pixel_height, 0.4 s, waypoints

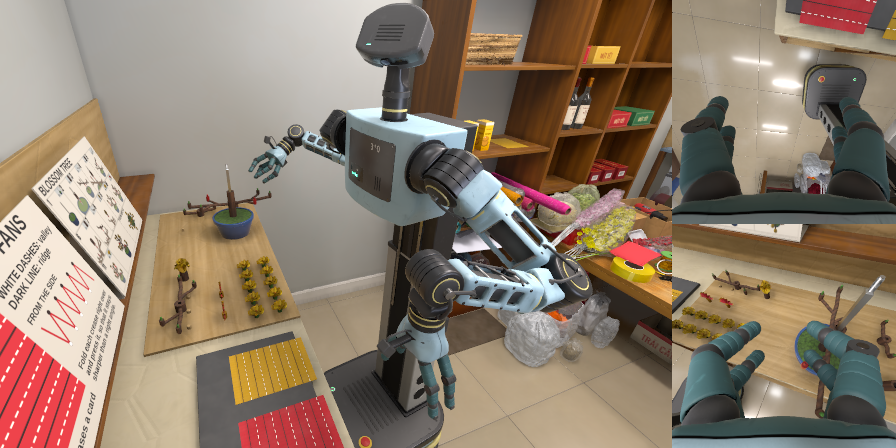R -289 462 1266, -63 56 -54, -65 0 76, 47, tips 19 -31 131, 19 31 131, -19 31 131, -19 -31 131. L 154 535 426, 0 100 0, -48 0 88, 112, tips 19 66 131, 19 -66 131, -19 -66 131, -19 66 131. Base. Camera 751, 1 47 88, 100 -2 0

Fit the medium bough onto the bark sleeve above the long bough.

R257174289500500500500i500499500m500500500r500499500 L414376215 B496497512
